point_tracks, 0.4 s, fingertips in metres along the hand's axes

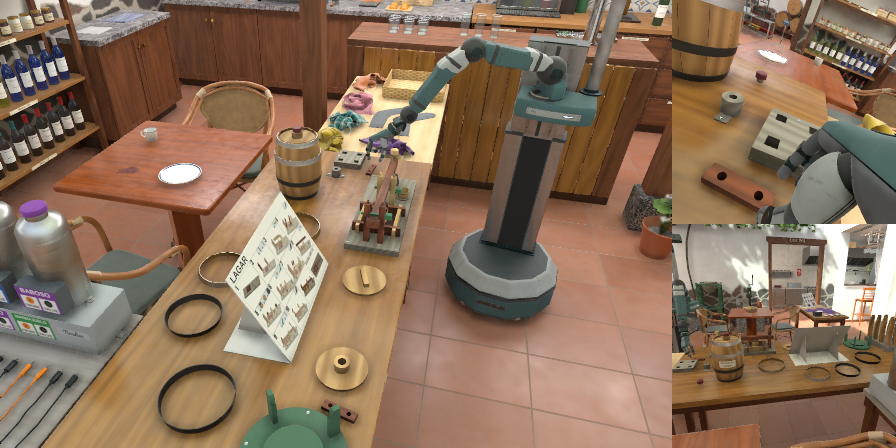R 172 -292 2171, -14 95 28, -92 -23 32, 21, tips 15 21 124, 15 72 126, 6 43 74. Base. Camera 1049, 0 -82 -57
0: (378.3, 129.7, 2.138)
1: (378.3, 157.8, 2.165)
2: (369.5, 156.0, 2.178)
3 thumb: (0.015, 0.021, 0.124)
4 index: (0.015, 0.072, 0.126)
5 middle: (0.006, 0.043, 0.074)
base: (0.000, 0.000, 0.000)

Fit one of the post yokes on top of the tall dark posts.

0: (375.9, 133.4, 2.121)
1: (376.2, 161.7, 2.148)
2: (367.2, 160.0, 2.161)
3 thumb: (0.015, 0.022, 0.125)
